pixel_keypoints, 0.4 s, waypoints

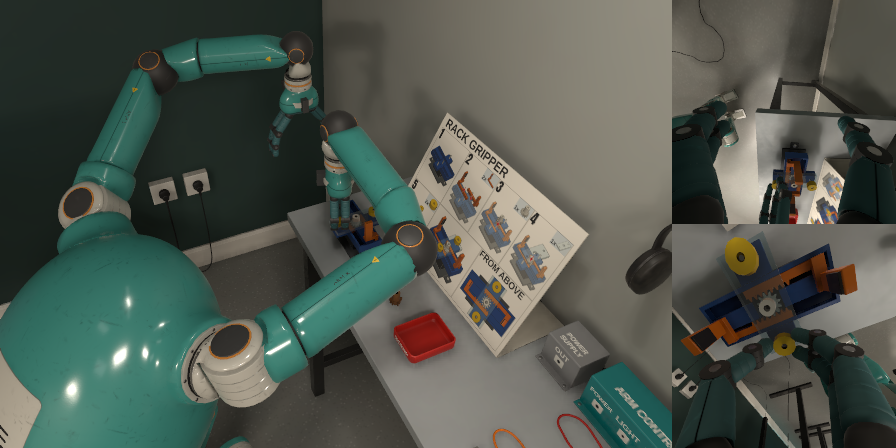R 5 -11 1283, 0 74 68, 7 67 -74, 19, tips 0 -20 146, 12 16 147, -12 16 147. L -83 -197 1389, 0 74 67, 91 -29 31, 123, tips 0 71 146, 12 -70 146, -12 -70 146. Base. Camera 946, 0 -74 -68

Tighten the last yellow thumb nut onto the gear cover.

R502427500505487494499495506t500510496i500491497m500489496 L462309500491366499438386501t500500500i500500500m500500500 B500500500
